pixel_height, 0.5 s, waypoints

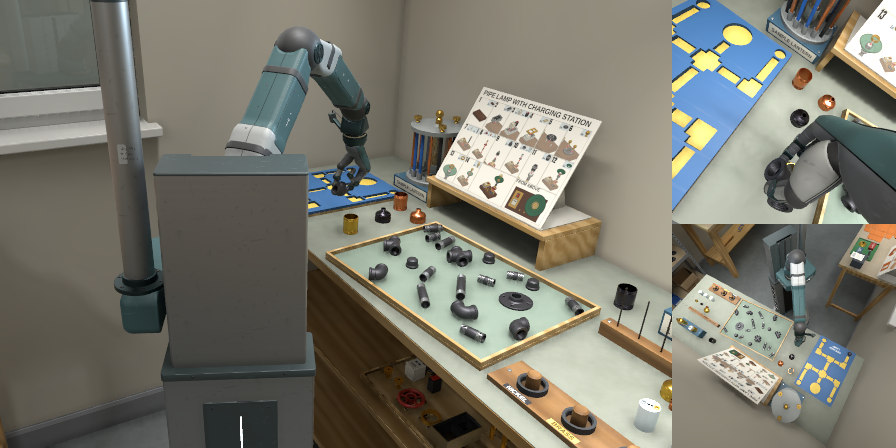R 36 620 1622, -52 85 -11, 78 52 35, 14, tips 15 26 124, 15 65 125, 7 45 62. Base. Camera 743, 1 41 91, 100 -3 0

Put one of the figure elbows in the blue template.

R317172124518431482487t501519494i503481494m500500500 B500500500
